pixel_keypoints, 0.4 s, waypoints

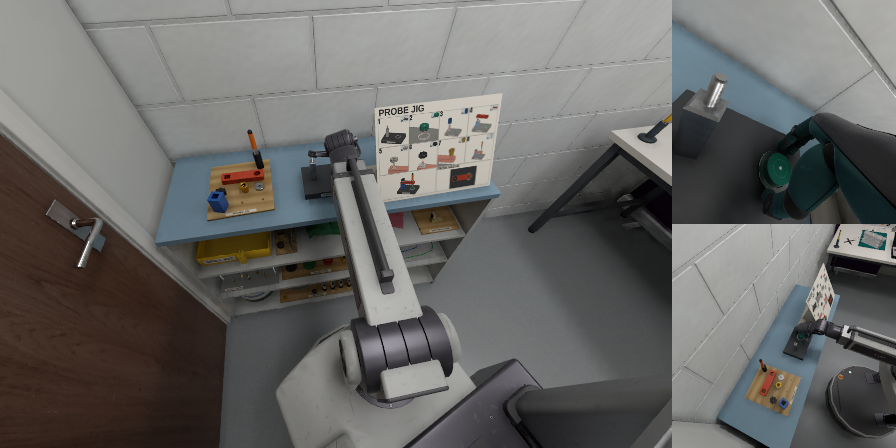R 24 -187 933, 4 58 81, 17 -80 57, 56, tips 15 12 122, 24 81 123, 6 85 123, -8 30 71, -18 31 63. Camera 690, 0 -59 -81

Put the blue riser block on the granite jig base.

R502368473502421479504402473t499501500i499502500m501497500r500501506l500501505
